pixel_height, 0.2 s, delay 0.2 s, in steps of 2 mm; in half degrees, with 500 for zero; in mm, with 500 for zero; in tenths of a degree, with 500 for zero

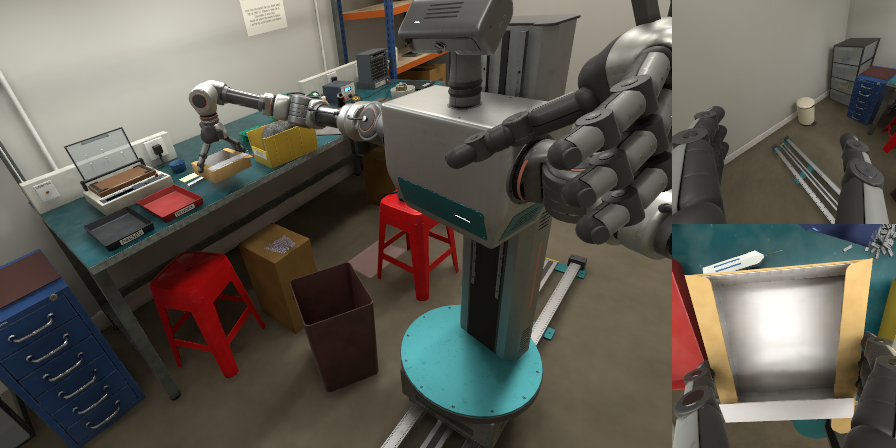R -493 477 1289, -6 100 7, 71 0 70, 126, tips 0 -85 139, 23 84 140, 0 85 140, -23 85 140. L 106 125 246, -91 32 -24, -17 25 95, 126, tips 0 76 145, 23 -74 147, 0 -74 147, -23 -74 147. Base. Camera 1318, -8 53 84, 99 15 0

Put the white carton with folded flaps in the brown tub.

R229162421t500526510i500488505m500488505r500486506 L511165596
